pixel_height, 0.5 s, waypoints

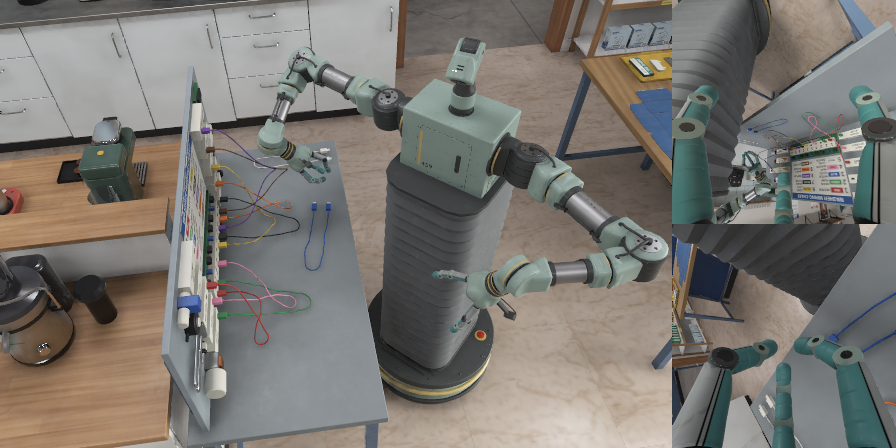R -91 1320 1430, 70 70 8, -70 71 -8, 24, tips 0 -17 147, 19 10 146, -19 10 147. L 273 1206 816, -41 85 34, -22 27 -94, 142, tips 0 82 147, 71 -41 147, -71 -41 147. Base. Camera 1491, -3 74 67, 100 4 0

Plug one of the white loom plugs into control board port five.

R323171171500500500501i500500500m501500499 L457297286500500500500 B396398500
